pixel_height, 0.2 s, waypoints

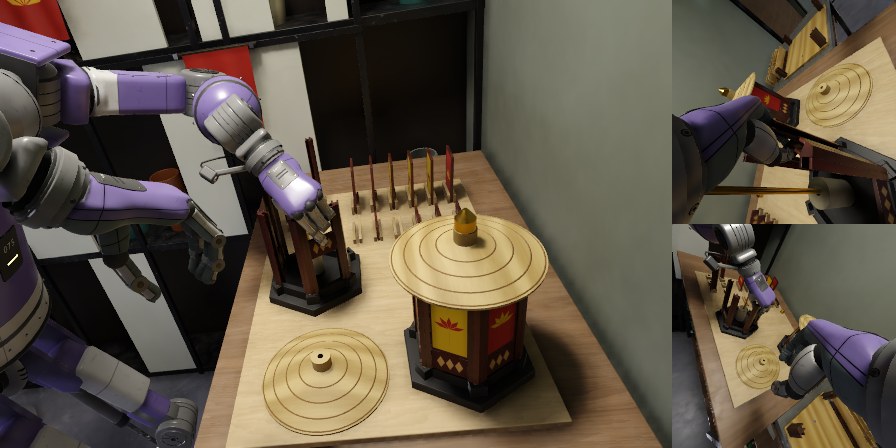R -208 279 372, 1 100 0, 77 -1 64, 34, tips 15 22 124, 21 72 125, 4 71 125, -12 72 122. L -88 419 617, 34 93 11, -51 9 86, 0, tips 15 -35 125, 16 -54 126, 7 -44 64, -10 -43 57. Base. Camera 564, -8 54 84, 99 15 0

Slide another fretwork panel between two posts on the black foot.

R173275286500500500501t500500500i500500500m500500500r500500500 L319236145500500500504t500505500i499495500m500500501r500500502 B500500500
